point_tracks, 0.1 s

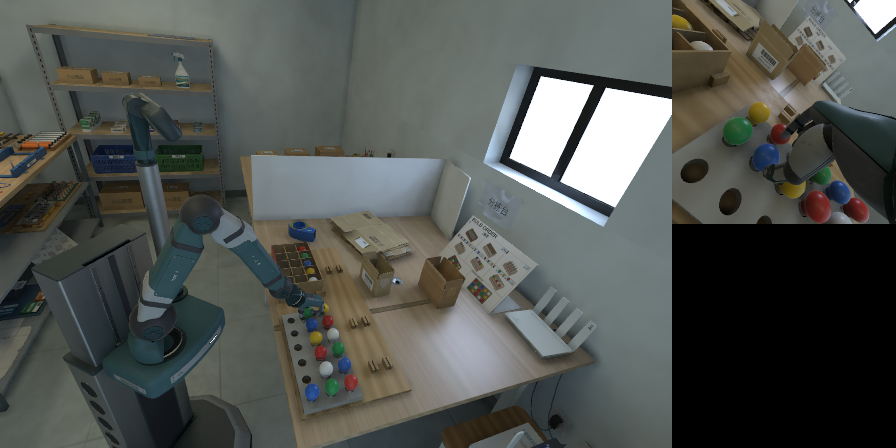R -87 343 1191, -4 84 55, 91 -19 36, 31, tips 15 15 124, 16 79 126, 6 44 74. Base. Camera 1761, 10 -86 -51
0: (311.4, 292.7, 1.125)
1: (304.7, 318.0, 1.182)
2: (317.8, 314.0, 1.200)
3: (0.015, 0.015, 0.124)
4: (0.016, 0.079, 0.126)
5: (0.006, 0.044, 0.074)
base: (0.000, 0.000, 0.000)

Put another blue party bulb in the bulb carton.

0: (311.1, 295.7, 1.133)
1: (305.1, 320.5, 1.190)
2: (317.0, 316.8, 1.207)
3: (0.015, 0.020, 0.124)
4: (0.015, 0.074, 0.126)
